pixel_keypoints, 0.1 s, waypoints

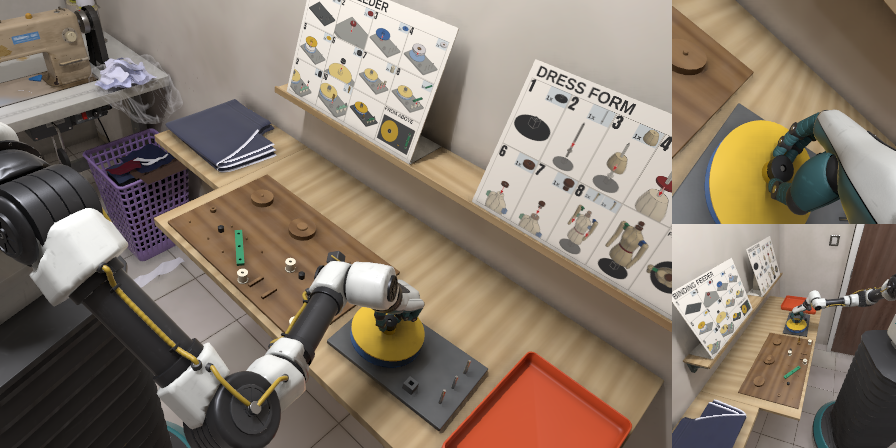R 106 195 1076, -8 75 66, 69 -43 58, 22, tips 14 29 124, 24 66 125, 6 68 125, -10 43 56, -22 42 51. Base. Camera 919, 8 -75 -66

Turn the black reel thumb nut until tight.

R561581501545644508558640493t503523492i498490497m499489496r500499500l501500501 B500500500
